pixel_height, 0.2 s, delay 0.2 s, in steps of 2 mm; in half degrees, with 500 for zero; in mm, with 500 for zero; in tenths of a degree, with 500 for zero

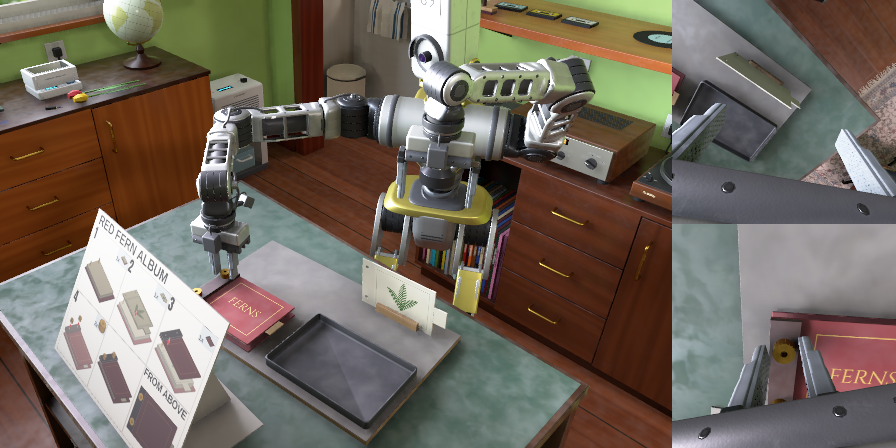R -233 813 1032, 0 100 0, 93 0 -37, 30. L 181 567 938, 0 100 0, 96 0 -27, 110. Base. Camera 1718, 0 56 83, 100 -1 0

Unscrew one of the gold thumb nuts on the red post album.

R224269452500550500500 B500500500
